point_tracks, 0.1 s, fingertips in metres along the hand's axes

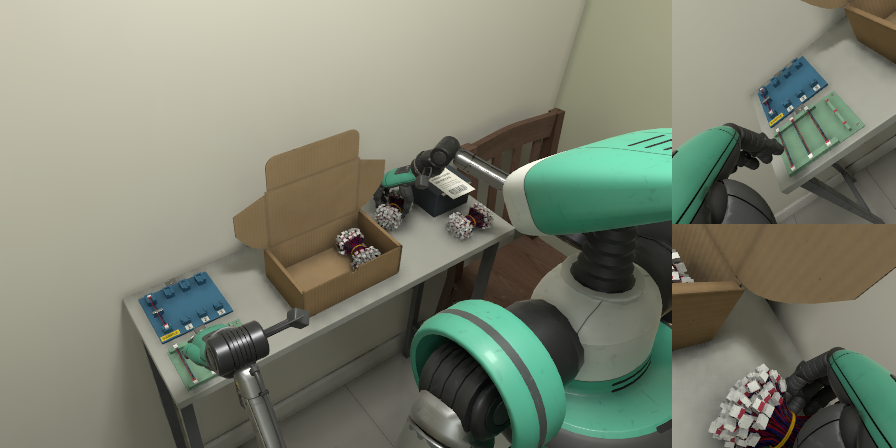R 142 -36 1408, -2 76 65, -91 -28 31, 37, tips 16 20 124, 21 73 125, 4 71 125, -13 78 121, -27 77 109. L -175 243 905, -2 76 65, 56 55 -62, 96, tips 15 12 123, 21 -106 124, 4 -106 125, -13 -107 122, -28 -104 102. Base. Camera 1731, 2 -76 -65
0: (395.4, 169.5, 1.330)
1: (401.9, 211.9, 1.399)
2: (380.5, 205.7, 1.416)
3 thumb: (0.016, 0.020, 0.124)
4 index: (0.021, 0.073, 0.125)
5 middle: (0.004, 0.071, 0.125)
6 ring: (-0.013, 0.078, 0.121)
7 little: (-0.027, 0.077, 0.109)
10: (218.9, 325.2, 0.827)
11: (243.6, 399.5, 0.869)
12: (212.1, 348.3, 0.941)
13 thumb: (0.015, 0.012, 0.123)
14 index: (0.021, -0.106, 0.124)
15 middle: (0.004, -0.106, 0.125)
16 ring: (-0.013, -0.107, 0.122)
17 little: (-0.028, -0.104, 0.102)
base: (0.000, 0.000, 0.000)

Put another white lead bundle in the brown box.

0: (401.7, 161.0, 1.298)
1: (405.2, 203.9, 1.369)
2: (388.9, 199.5, 1.382)
3 thumb: (0.015, 0.033, 0.122)
4 index: (0.021, 0.064, 0.123)
5 middle: (0.004, 0.069, 0.124)
6 ring: (-0.013, 0.075, 0.121)
7 little: (-0.027, 0.076, 0.109)
10: (219.0, 325.4, 0.827)
11: (243.6, 399.6, 0.868)
12: (212.2, 348.4, 0.941)
